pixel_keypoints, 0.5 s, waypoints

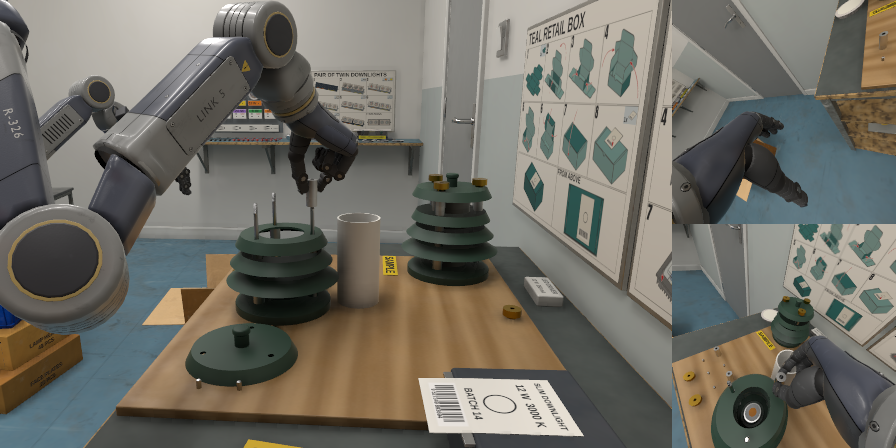R -32 -57 712, -19 80 57, 88 -12 47, 3, tips 16 33 124, 16 58 125, 6 45 63, -11 43 56, -22 42 51. L -383 -69 1098, 0 97 24, -79 15 -60, 96, tips 15 12 123, 21 -106 124, 4 -106 125, -13 -107 122, -28 -104 102. Base. Camera 321, 0 -97 -25

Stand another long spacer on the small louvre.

R492369517471482517483480514t503523491i504478491m500500500r500500501l501500501 L320369500298456500350447500 B500500500
